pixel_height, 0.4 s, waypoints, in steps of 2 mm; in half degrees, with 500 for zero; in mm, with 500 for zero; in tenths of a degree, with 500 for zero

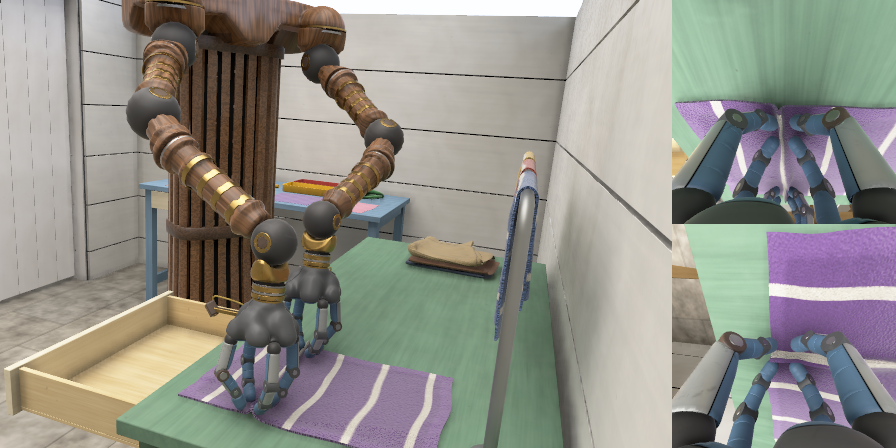R -106 520 853, -6 99 -16, 90 12 42, 33, tips 0 -26 178, 28 -1 178, -1 26 178, -26 0 179. L -30 521 1070, -6 99 -16, 90 12 42, 30, tips 0 25 177, 24 0 176, 0 -24 176, -24 0 176. Base. Camera 1343, 2 22 98, 100 -7 0

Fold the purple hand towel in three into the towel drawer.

R255398411500500500494t500503499i496501498m501495498r505500498 L305347410500500500499t500500499i500501500m500501500r500500500 B500500500
